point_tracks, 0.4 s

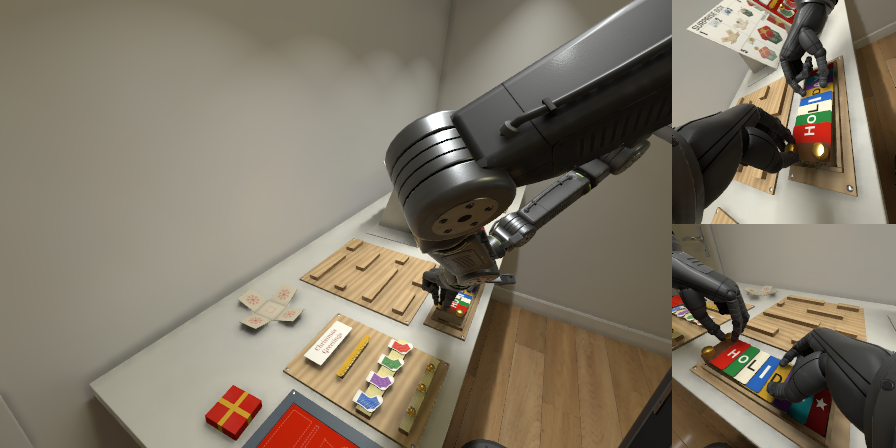R 312 155 781, -30 93 -21, -91 -21 35, 15, tips 14 20 105, 13 58 105, 5 36 62, -8 34 55, -17 33 50. L 234 177 698, -3 89 45, 7 45 -89, 7, tips 15 -28 105, 21 -49 106, 5 -47 105, -9 -34 52, -17 -33 47. Base. Camera 1296, 2 -91 -42
0: (470.1, 239.6, 0.806)
1: (467.6, 287.0, 0.775)
2: (452.9, 283.1, 0.787)
3: (0.014, 0.020, 0.105)
4: (0.013, 0.058, 0.105)
5: (0.005, 0.036, 0.062)
6: (-0.008, 0.034, 0.055)
7: (-0.017, 0.033, 0.050)
10: (450.6, 256.7, 0.644)
11: (442.5, 306.4, 0.686)
12: (438.0, 298.1, 0.710)
13: (0.015, -0.028, 0.105)
14: (0.021, -0.049, 0.106)
15: (0.005, -0.047, 0.105)
16: (-0.009, -0.034, 0.052)
17: (-0.017, -0.033, 0.047)
base: (0.000, 0.000, 0.000)

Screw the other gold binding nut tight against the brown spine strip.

0: (470.1, 241.4, 0.807)
1: (468.3, 289.0, 0.776)
2: (451.9, 284.6, 0.790)
3: (0.002, 0.016, 0.104)
4: (0.012, 0.059, 0.105)
5: (0.005, 0.036, 0.063)
6: (-0.008, 0.034, 0.056)
10: (448.1, 256.0, 0.647)
11: (437.6, 303.9, 0.693)
12: (442.3, 299.8, 0.705)
13: (0.014, -0.049, 0.097)
14: (0.018, -0.037, 0.101)
15: (0.005, -0.041, 0.102)
16: (-0.008, -0.034, 0.049)
17: (-0.017, -0.033, 0.045)
